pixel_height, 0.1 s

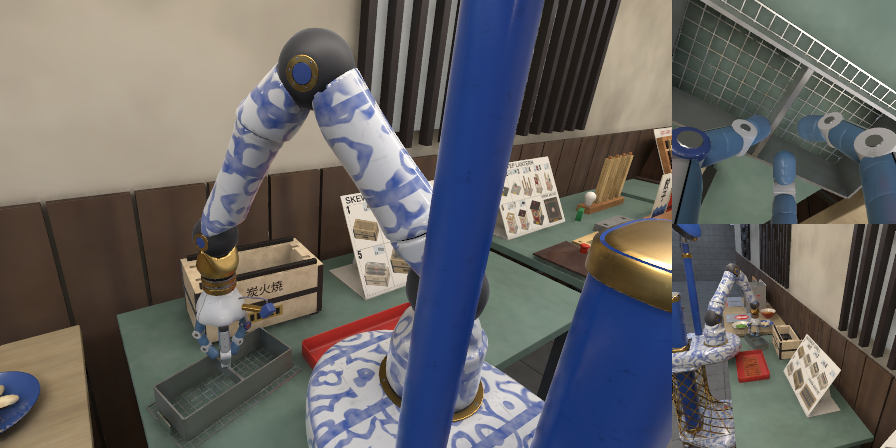R -191 534 609, 0 100 0, -65 0 -76, 24, tips 0 -20 146, 17 10 146, -17 10 147. Base. Camera 625, 2 38 92, 100 -5 0

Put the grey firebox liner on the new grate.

R224361069500500500499t500499500i499500500m500500500 B500500500
